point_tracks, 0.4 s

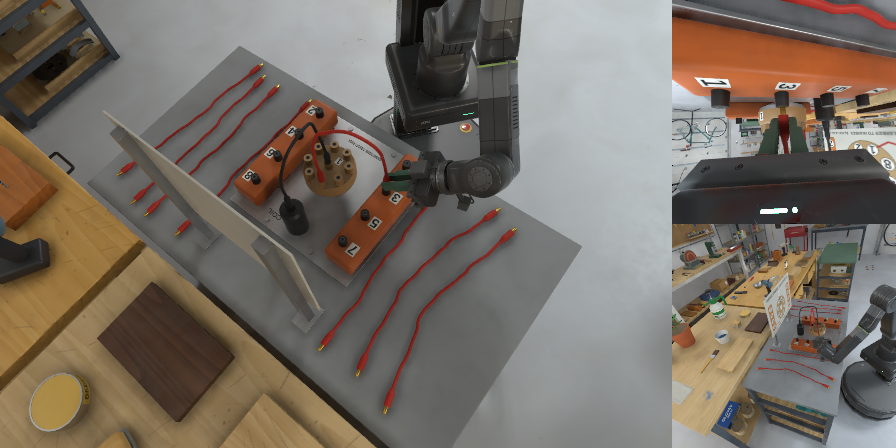R 118 -94 993, -75 -1 66, -33 87 -37, 14. Base. Camera 981, -10 -42 -90
0: (437.1, 177.4, 0.914)
1: (390.4, 174.3, 0.999)
2: (386.0, 187.0, 0.987)
base: (0.000, 0.000, 0.000)

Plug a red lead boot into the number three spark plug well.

0: (436.7, 178.9, 0.919)
1: (389.4, 178.3, 1.002)
2: (386.8, 185.8, 0.994)
